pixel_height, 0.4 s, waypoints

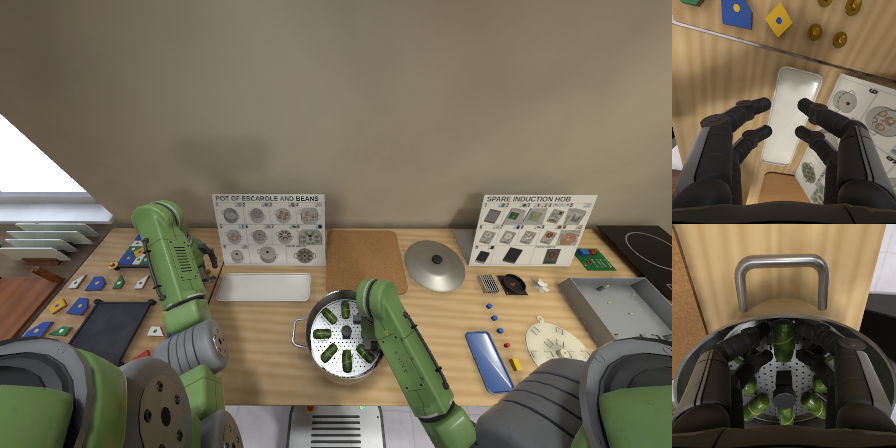R 105 712 187, 7 100 0, 0 0 -100, 27, tips 18 -22 147, 18 21 147, -18 22 147, -18 -22 146. L -405 635 344, 0 100 0, -21 0 98, 29, tips 19 22 146, 18 -23 146, -18 -22 146, -18 22 146. Base. Head 0 49. Camera 826, 0 76 65, 100 0 0

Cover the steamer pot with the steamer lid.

R371330126500500500501t500500500i500500500m500501500r500499500 L206271191500500500501t500500500i500500500m500500500r500499500 B500500500 E499500
